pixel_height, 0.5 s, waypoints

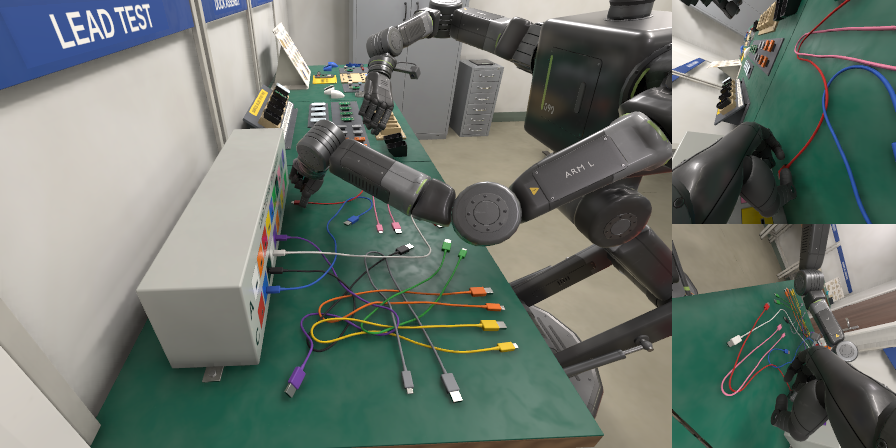R 77 311 865, -40 91 -9, 21 0 -98, 9, tips 17 30 106, 18 64 108, 7 44 75, -10 40 66, -21 39 60. L -86 426 721, -40 91 4, -10 0 -100, 5, tips 18 -32 106, 18 -62 108, 6 -43 74, -10 -40 66, -21 -39 59. Base. Camera 431, -1 56 83, 100 2 0

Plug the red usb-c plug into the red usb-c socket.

R368132120500500500501t500500500m500500500r500500499l500500500 L303204000500500500498t500498500i500502501m500500500r500500499l500500500 B500500500
